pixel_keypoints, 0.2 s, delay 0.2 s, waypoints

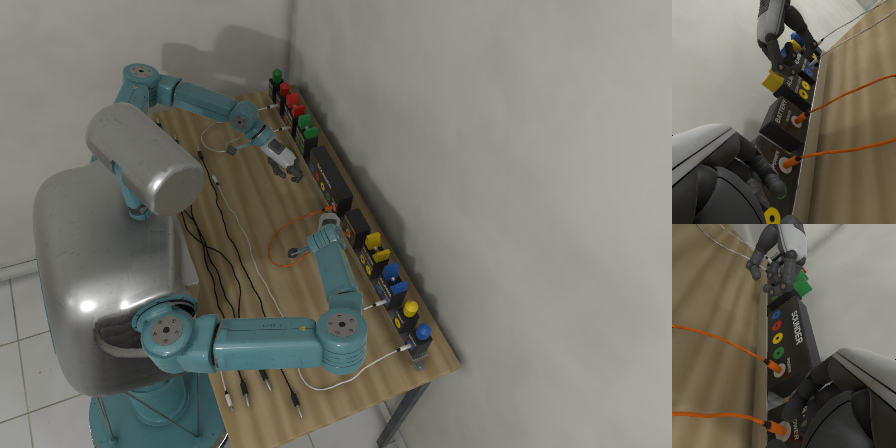R -15 46 1440, 8 48 87, 5 -87 48, 10, tips 18 29 107, 18 65 108, 6 44 74. L -132 -127 1571, 18 60 78, -83 -33 45, 10, tips 17 -29 106, 18 -65 107, 6 -43 74. Base. Camera 1295, 11 -59 -80

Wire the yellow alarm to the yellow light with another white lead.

R487497470488546464494533465t500500500i500500500m500500499 L425368512428405514435406521t500500500i500500500m500500500 B500500500
